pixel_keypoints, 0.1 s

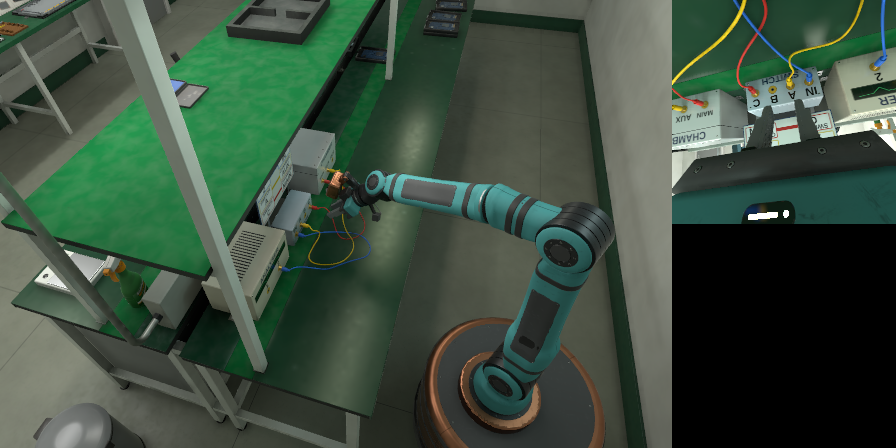R -10 -45 1434, -67 31 67, -30 72 -63, 30. Camera 1177, -3 -66 -75

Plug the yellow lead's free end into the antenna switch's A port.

R535452480511463481507479481
